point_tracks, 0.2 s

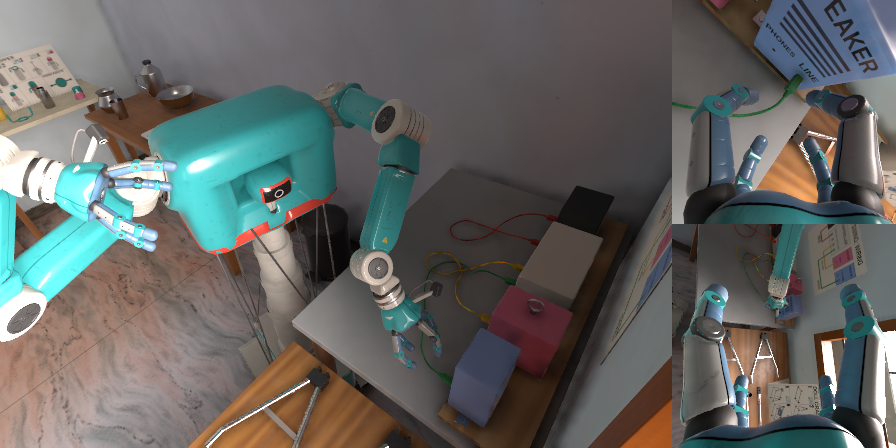R -270 -25 579, 89 25 39, 21 53 -82, 126, tips 0 -73 123, 72 0 123, 0 72 123, -72 0 123. L 180 258 791, 52 83 21, 55 -14 -82, 59, tips 0 37 123, 41 0 124, 0 -35 123, -41 0 124. Base. Camera 834, -10 -75 -65
0: (65.3, 184.0, 0.532)
1: (164.6, 185.3, 0.639)
2: (148.0, 233.4, 0.519)
3: (0.000, -0.073, 0.123)
4: (0.072, 0.000, 0.123)
5: (0.000, 0.072, 0.123)
6: (-0.072, 0.000, 0.123)
10: (393.3, 302.1, 0.766)
11: (436.4, 349.8, 0.759)
12: (408.2, 345.1, 0.824)
13: (0.000, 0.037, 0.123)
14: (0.041, 0.000, 0.124)
15: (0.000, -0.035, 0.123)
16: (-0.041, 0.000, 0.124)
base: (0.000, 0.000, 0.000)

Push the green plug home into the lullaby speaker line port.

0: (65.3, 183.8, 0.532)
1: (164.6, 185.2, 0.638)
2: (148.0, 233.4, 0.519)
10: (377.6, 280.9, 0.762)
11: (432.3, 329.9, 0.731)
12: (384.3, 324.4, 0.844)
13: (0.000, 0.068, 0.123)
14: (0.069, 0.000, 0.123)
15: (0.000, -0.069, 0.123)
16: (-0.069, 0.000, 0.123)
